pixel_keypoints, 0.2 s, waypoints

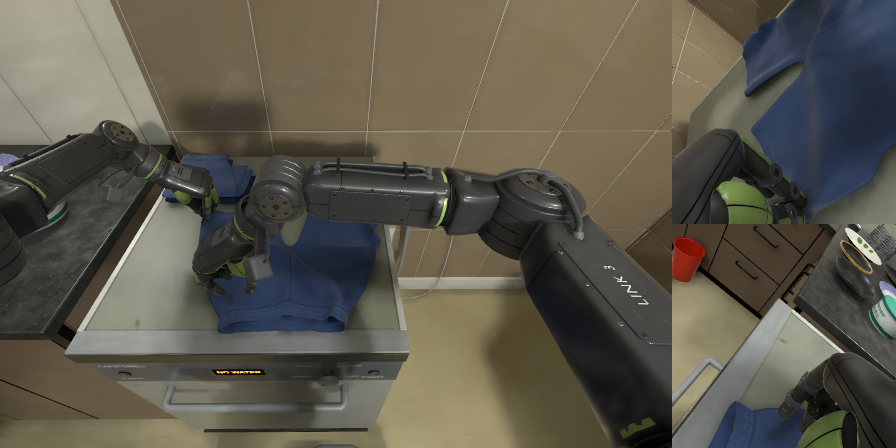R -169 107 496, 1 70 72, -100 3 -2, 18, tips 15 23 124, 15 70 125, 6 43 74, -10 40 66, -21 39 60. L -306 -28 705, -1 58 81, -100 6 -5, 0, tips 16 -40 126, 25 -49 125, 8 -49 126, -10 -43 56, -22 -41 51. Base. Head 0 46. Camera 529, 0 -69 -72

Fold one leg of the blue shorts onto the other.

R361537506397604505374605505t500499500i500500500m500500500r500500501l501500500 L351427501366481500374481500t501474490i495511495m497511494r500501500l501501502 B500501500 E500501
